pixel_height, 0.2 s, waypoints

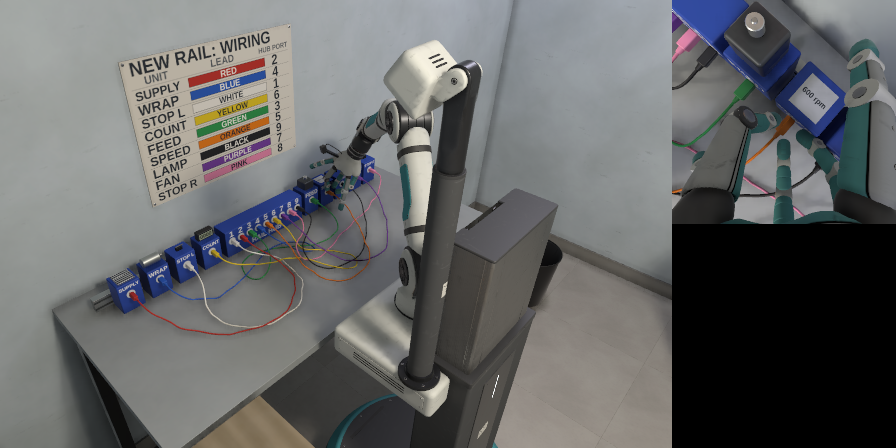R -7 890 1505, -47 88 6, 74 36 57, 28, tips 0 -19 146, 101 -32 139, 14 20 147, -13 17 146, -105 -34 136. Base. Camera 969, 0 57 82, 100 -1 0

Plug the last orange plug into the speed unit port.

R334184099499499499505t500497500i511497492m505501501r499502500l494498495 B500500500
